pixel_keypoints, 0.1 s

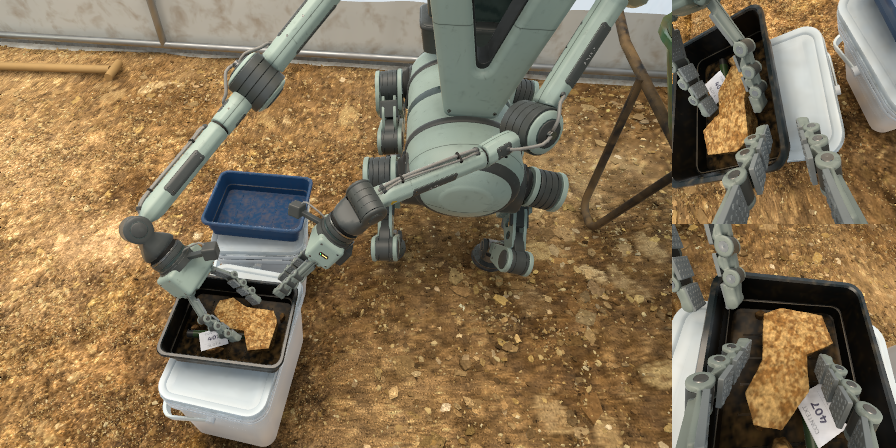R -177 172 831, 63 66 40, -33 70 -64, 72. L -98 113 860, -61 61 51, 13 -56 82, 29. Camera 1019, -1 -65 -76

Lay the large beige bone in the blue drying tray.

R358577500417607500395667500 L485532501451579490448592512
